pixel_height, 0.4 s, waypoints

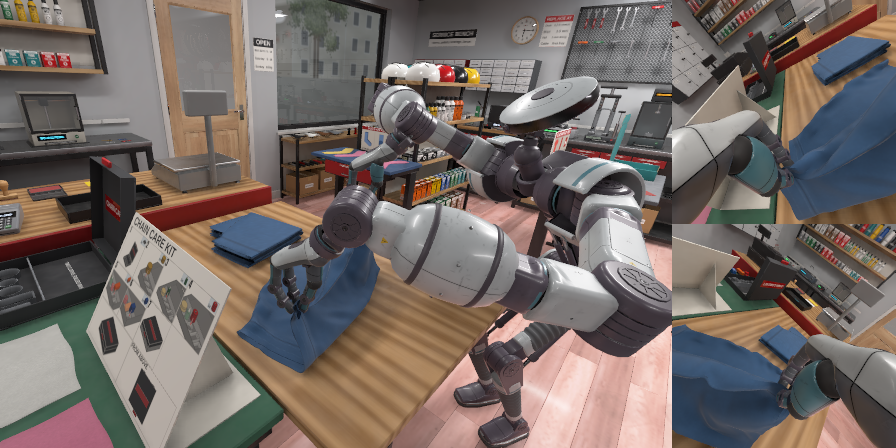R 96 319 935, 0 100 0, -93 0 37, 0, tips 22 53 151, 29 72 154, 6 70 154. L -60 429 585, 1 100 0, 91 -1 -41, 0, tips 22 -46 154, 32 -66 155, 6 -66 154. Base. Camera 572, 2 39 92, 100 -5 0

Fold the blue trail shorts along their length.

R341204221499494501500t503522490i499483494m500491496 L281300128500493501500t503468487i497521491m500509496 B500500500
